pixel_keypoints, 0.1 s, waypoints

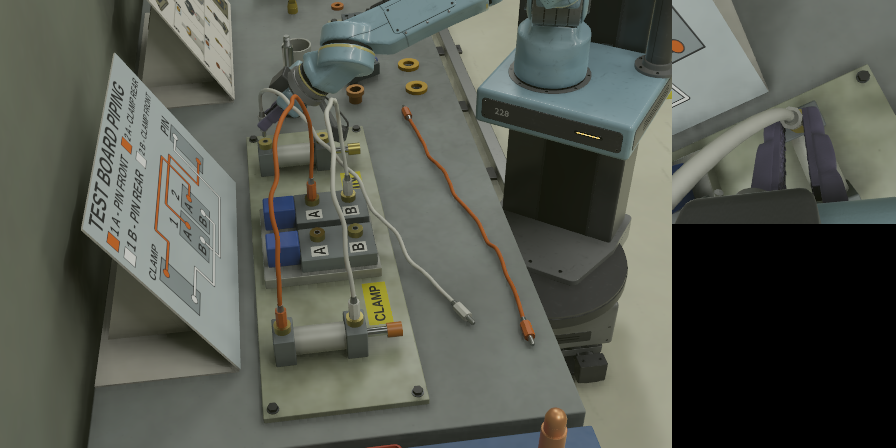R -113 -166 1483, -67 50 54, 14 -63 76, 13. Base. Camera 909, -5 -78 -63

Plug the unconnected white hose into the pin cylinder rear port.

R478286505428355508430346502 B500500500
